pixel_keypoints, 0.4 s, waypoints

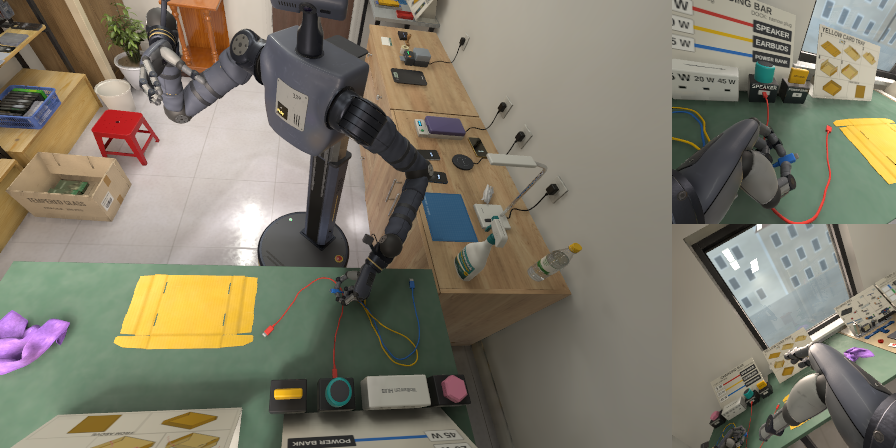R -367 -326 707, 69 73 4, -54 55 -64, 96, tips 15 -12 123, 21 106 124, 4 106 125, -13 107 122, -28 104 102. L -4 209 918, -84 34 42, -4 -82 57, 2, tips 19 -34 106, 18 -57 108, 7 -45 62, -10 -43 55, -22 -42 51. Base. Camera 917, 13 -57 -81

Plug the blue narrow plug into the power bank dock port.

R309236500 L515580490484612463485618470t501491495i502509495m500500500r500500500l501501501 B500500500
